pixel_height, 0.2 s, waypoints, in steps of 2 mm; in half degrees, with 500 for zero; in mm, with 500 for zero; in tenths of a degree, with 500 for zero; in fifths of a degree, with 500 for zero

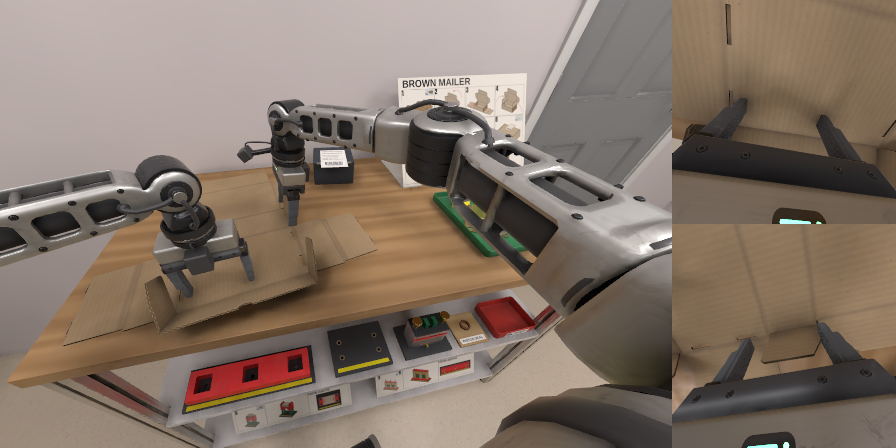R -118 345 470, -13 99 -4, -38 -2 93, 89. L -216 368 274, 0 100 1, 94 0 33, 98. Base. Head -22 40. Camera 1233, 0 64 77, 100 0 0

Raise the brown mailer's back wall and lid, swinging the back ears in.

R287205453501500501499 L221285425499500500501 B500500500 E500500
